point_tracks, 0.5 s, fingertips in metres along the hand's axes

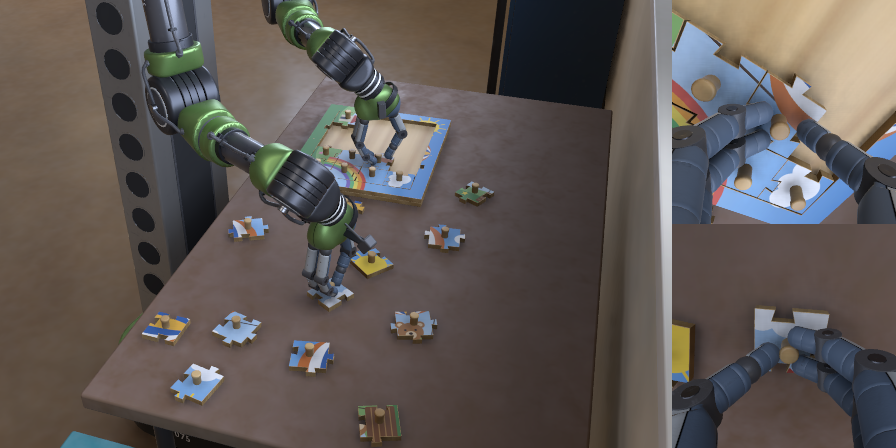R -6 94 1292, 0 81 58, -62 46 -64, 6, tips 0 -12 146, 12 11 146, -12 12 146. L 89 -143 1615, 8 81 59, 97 -19 13, 18, tips 0 18 146, 12 -17 147, -12 -17 147. Base. Camera 852, 0 -82 -58
0: (331.0, 220.4, 1.223)
1: (336.1, 276.6, 1.301)
2: (326.0, 284.7, 1.284)
3 thumb: (0.000, -0.012, 0.146)
4 index: (0.012, 0.011, 0.146)
5 middle: (-0.012, 0.012, 0.146)
10: (376.0, 99.5, 1.545)
11: (387.8, 150.9, 1.618)
12: (369.8, 154.1, 1.613)
13 thumb: (0.000, 0.018, 0.146)
14 index: (0.012, -0.017, 0.147)
15 middle: (-0.012, -0.017, 0.147)
base: (0.000, 0.000, 0.000)

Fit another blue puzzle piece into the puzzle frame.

0: (330.7, 217.1, 1.218)
1: (335.4, 274.0, 1.295)
2: (326.1, 281.5, 1.280)
3 thumb: (0.000, -0.010, 0.145)
10: (377.6, 86.8, 1.530)
11: (389.4, 139.2, 1.603)
12: (371.2, 142.6, 1.597)
